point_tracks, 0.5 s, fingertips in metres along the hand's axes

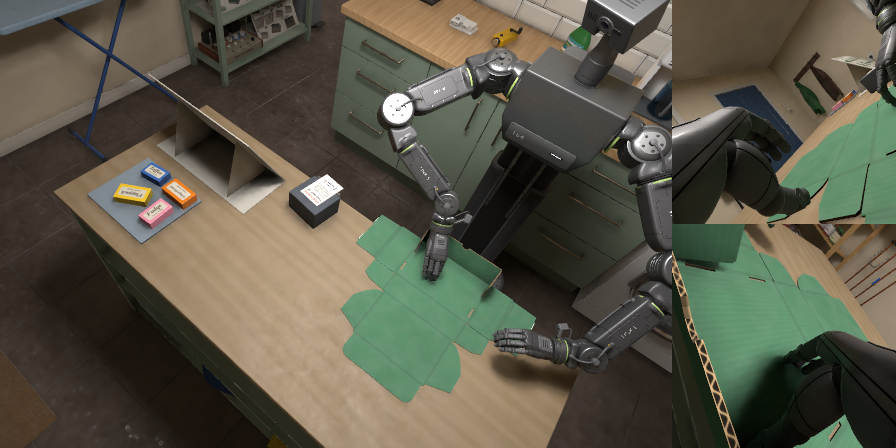R 296 122 1277, -12 58 81, -10 80 -59, 81, tips 12 -9 103, 17 86 105, 3 91 103, -10 89 102, -24 88 86. L 428 303 1093, -79 23 57, 59 56 58, 39, tips 13 -13 104, 17 -65 105, 3 -65 105, -10 -66 102, -23 -68 92. Base. Camera 1918, 12 -58 -81
0: (445.9, 241.6, 1.180)
1: (432.0, 249.2, 1.307)
2: (433.4, 277.7, 1.247)
3 thumb: (0.012, -0.009, 0.103)
4 index: (0.017, 0.086, 0.105)
5 middle: (0.003, 0.091, 0.103)
6 ring: (-0.010, 0.089, 0.102)
7 little: (-0.024, 0.088, 0.086)
10: (550.1, 336.0, 1.025)
11: (504.2, 344.2, 1.110)
12: (496.1, 335.1, 1.076)
13 thumb: (0.013, -0.013, 0.104)
14 index: (0.017, -0.065, 0.105)
15 middle: (0.003, -0.065, 0.105)
16 ring: (-0.010, -0.066, 0.102)
17 little: (-0.023, -0.068, 0.092)
base: (0.000, 0.000, 0.000)

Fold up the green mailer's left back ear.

0: (444.5, 243.7, 1.187)
1: (431.1, 250.0, 1.314)
2: (432.1, 278.8, 1.257)
3 thumb: (0.013, -0.009, 0.103)
4 index: (0.017, 0.088, 0.104)
5 middle: (0.004, 0.088, 0.105)
10: (548.5, 340.0, 1.031)
11: (502.2, 347.3, 1.115)
12: (494.7, 337.9, 1.080)
13 thumb: (0.012, -0.013, 0.104)
14 index: (0.017, -0.066, 0.105)
